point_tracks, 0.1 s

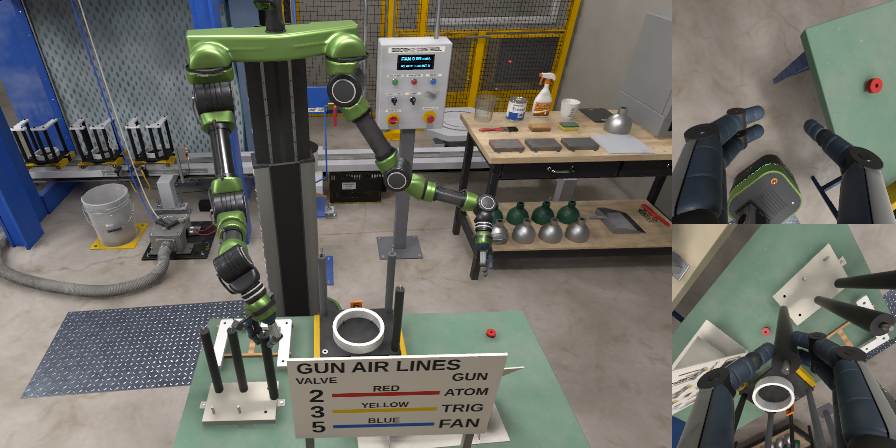R -186 303 1201, 1 83 56, -82 -31 47, 18, tips 0 -18 145, 12 15 146, -12 18 146. L 563 168 1721, 17 94 29, -42 34 -84, 43, tips 0 31 145, 12 -30 146, -12 -30 146. Base. Camera 1221, -2 -83 -56
0: (259.1, 305.5, 1.133)
1: (269.3, 341.9, 1.192)
2: (258.6, 335.8, 1.210)
3: (0.000, -0.018, 0.145)
4: (0.012, 0.015, 0.146)
5: (-0.012, 0.018, 0.146)
10: (482.7, 238.0, 1.686)
11: (484.0, 271.4, 1.694)
12: (486.5, 264.3, 1.748)
13: (0.000, 0.031, 0.145)
14: (0.012, -0.030, 0.146)
15: (-0.012, -0.030, 0.146)
base: (0.000, 0.000, 0.000)

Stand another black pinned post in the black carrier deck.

0: (275.6, 285.5, 1.157)
1: (282.7, 321.0, 1.219)
2: (276.1, 317.6, 1.230)
3: (0.000, -0.006, 0.139)
4: (0.012, 0.006, 0.143)
5: (-0.012, 0.005, 0.142)
10: (482.7, 237.9, 1.686)
11: (484.0, 271.4, 1.694)
12: (486.5, 264.3, 1.748)
